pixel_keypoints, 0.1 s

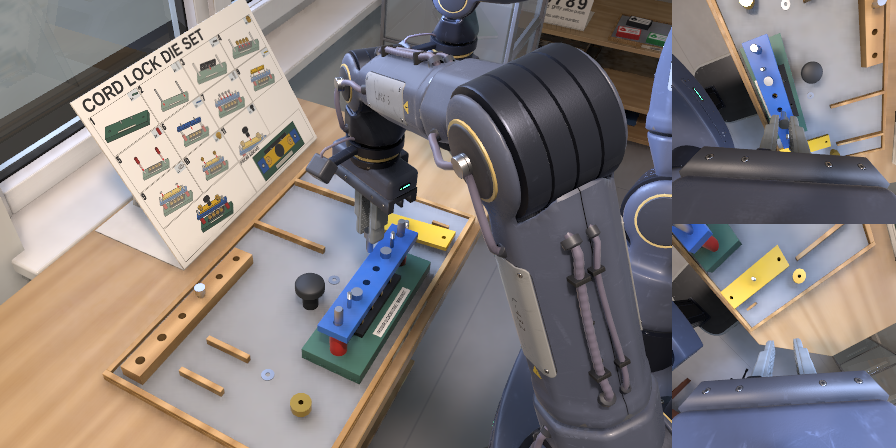R 174 -165 1049, 0 75 67, -52 -57 64, 26. L 46 6 854, 0 74 67, -62 -53 58, 14. Base. Camera 740, 0 -74 -67

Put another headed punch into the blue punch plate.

R614248500 L545409509536510503546522512 B500500500
